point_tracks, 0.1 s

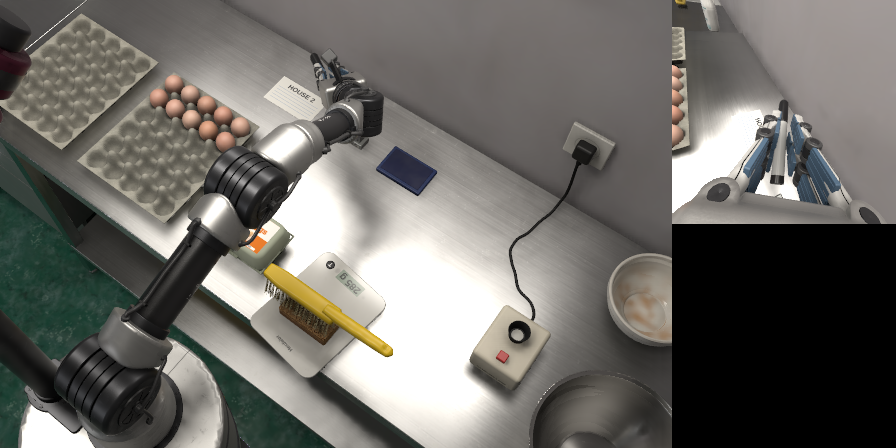R -18 -312 1616, -26 -43 86, 95 -28 15, 16. Camera 1391, 0 -48 -87
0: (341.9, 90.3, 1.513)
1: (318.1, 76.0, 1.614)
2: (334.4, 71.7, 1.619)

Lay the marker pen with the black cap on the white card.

0: (323.9, 95.2, 1.547)
1: (303.3, 80.8, 1.648)
2: (312.2, 78.1, 1.652)
